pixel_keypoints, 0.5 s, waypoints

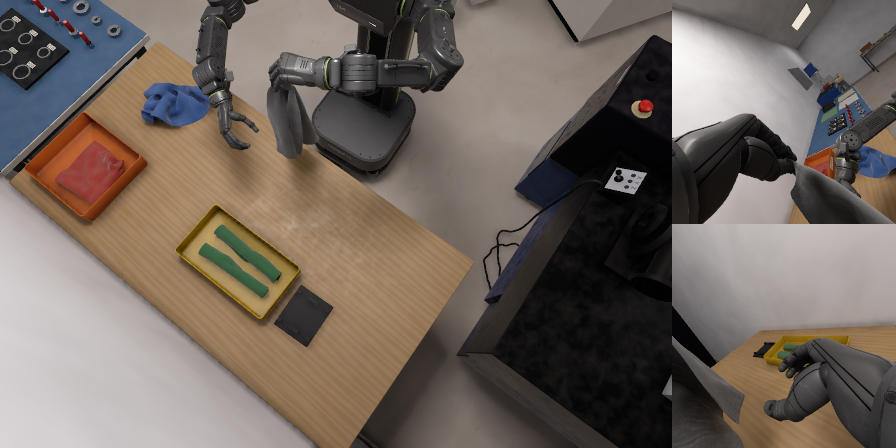R -241 -244 1179, 79 47 38, -40 88 -26, 40, tips 12 13 105, 18 65 105, 3 66 105, -10 66 102, -23 67 92. L -127 -325 930, -56 11 82, 80 34 50, 0, tips 11 -33 105, 18 -41 105, 4 -42 106, -10 -38 102, -23 -40 92. Base. Camera 2095, 0 -28 -96

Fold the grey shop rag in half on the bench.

R387303528422345502413358509t501512498i499493499m500495500r500496500l500496500 L469245500t508462476i497522488m501513493r500499500l500500500 B500500500
